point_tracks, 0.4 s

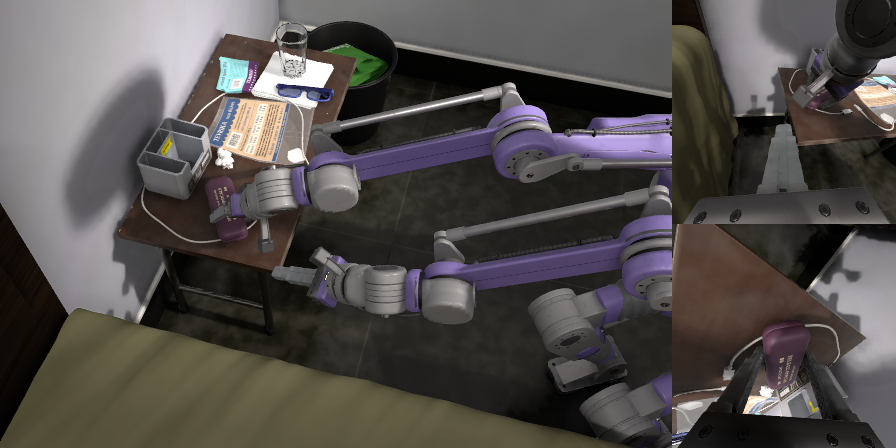R -211 -13 1440, -46 18 87, -88 1 -47, 57. L -102 90 1308, -76 -7 64, 36 -86 35, 0. Camera 1194, 1 -58 -81
0: (251.1, 204.6, 1.336)
1: (248.0, 216.4, 1.458)
2: (211.3, 216.8, 1.422)
10: (329.3, 279.8, 1.231)
11: (281.5, 267.3, 1.311)
12: (277.2, 277.1, 1.304)

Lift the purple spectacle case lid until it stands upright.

0: (256.6, 197.9, 1.320)
1: (248.9, 211.4, 1.439)
2: (215.8, 214.0, 1.403)
10: (329.1, 279.9, 1.231)
11: (281.4, 267.4, 1.311)
12: (277.1, 277.1, 1.304)
